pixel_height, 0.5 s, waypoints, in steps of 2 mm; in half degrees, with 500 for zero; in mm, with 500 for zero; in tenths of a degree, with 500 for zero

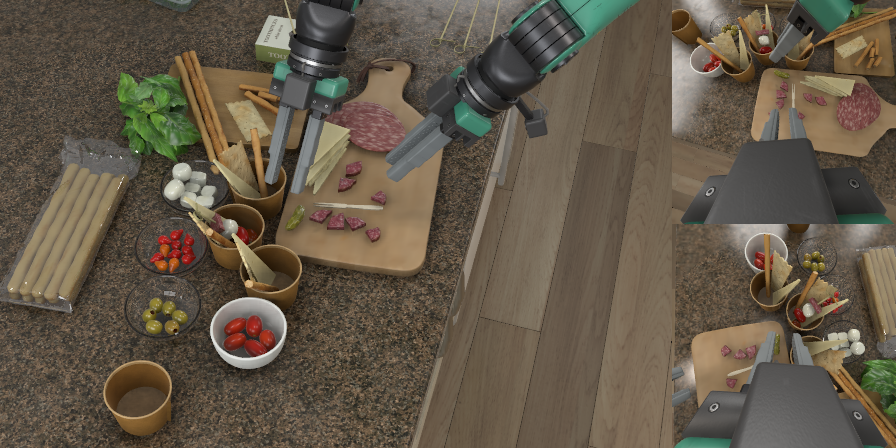R -56 941 874, -24 86 -46, -90 -2 44, 24. L 79 918 877, -61 79 -1, -2 0 100, 14. Base. Camera 1945, 0 76 65, 100 -1 0

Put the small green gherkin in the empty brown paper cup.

R292214472509512499500 L397163514 B500500500
